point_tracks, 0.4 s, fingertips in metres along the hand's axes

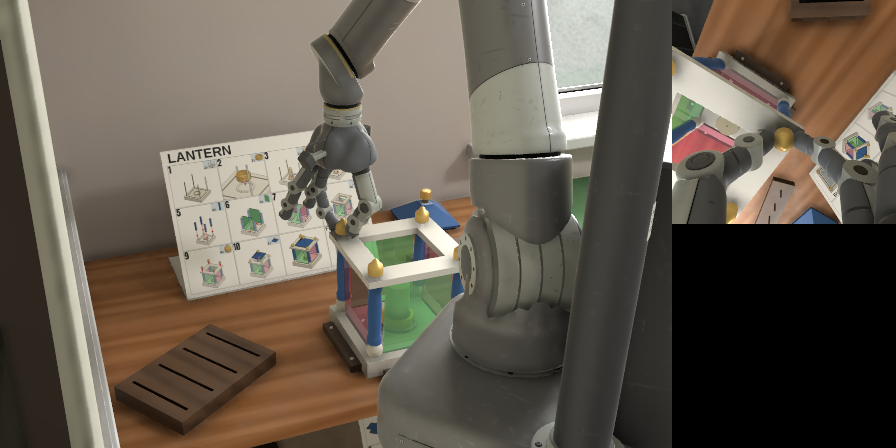R 11 -5 1350, 0 90 44, -76 -28 58, 18, tips 0 -22 175, 30 101 174, 0 20 178, -30 100 174. Base. Camera 793, -1 -90 -44
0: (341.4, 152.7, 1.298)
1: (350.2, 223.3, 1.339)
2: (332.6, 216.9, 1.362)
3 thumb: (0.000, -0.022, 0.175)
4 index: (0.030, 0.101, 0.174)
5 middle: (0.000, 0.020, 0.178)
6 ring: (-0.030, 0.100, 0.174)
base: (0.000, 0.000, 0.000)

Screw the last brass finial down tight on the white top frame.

0: (342.7, 152.7, 1.299)
1: (342.9, 223.0, 1.341)
2: (342.2, 216.9, 1.362)
3 thumb: (0.000, -0.010, 0.171)
4 index: (0.030, 0.097, 0.175)
5 middle: (0.000, 0.000, 0.170)
6 ring: (-0.030, 0.094, 0.177)
